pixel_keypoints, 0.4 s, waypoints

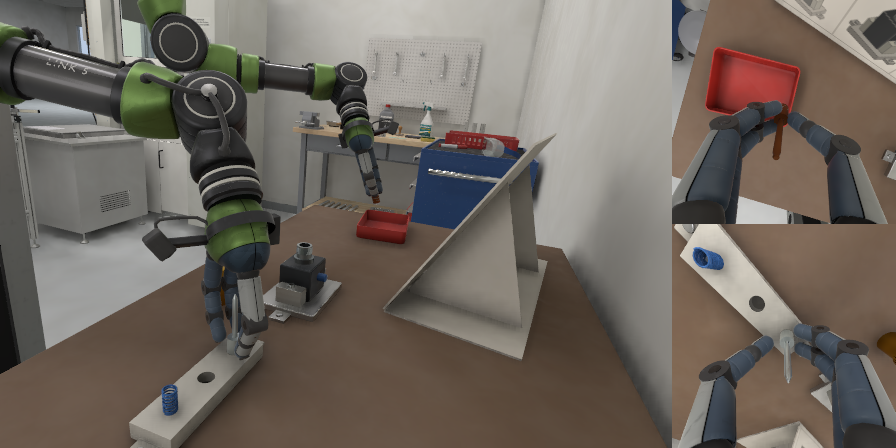R -110 121 440, -8 95 30, -57 -29 77, 22, tips 0 -20 146, 12 19 147, -12 19 147. L 81 -77 874, 28 93 26, -8 29 -95, 6, tips 0 12 145, 12 -11 147, -12 -12 147. Base. Camera 296, 8 -95 -30

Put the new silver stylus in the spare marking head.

R400508501406676505394650497t500500499i500500500m500500500 L527369564543445566543442558t500496499i500505498m500505498 B500500500
